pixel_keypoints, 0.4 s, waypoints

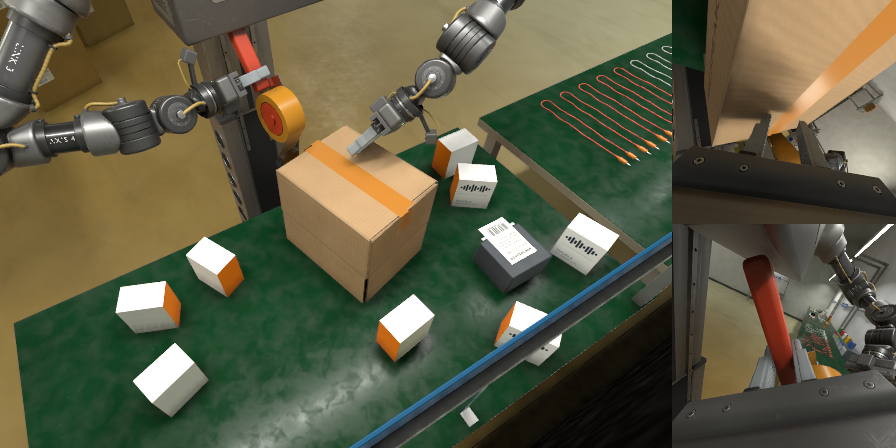R -162 -320 889, 71 -54 45, 58 10 -81, 22. L 45 -164 894, -71 55 44, -34 28 -90, 36. Base. Camera 875, -2 -61 -79

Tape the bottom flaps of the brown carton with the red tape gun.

R355342396399309417406308441 L587326554545385501538371536 B500500500
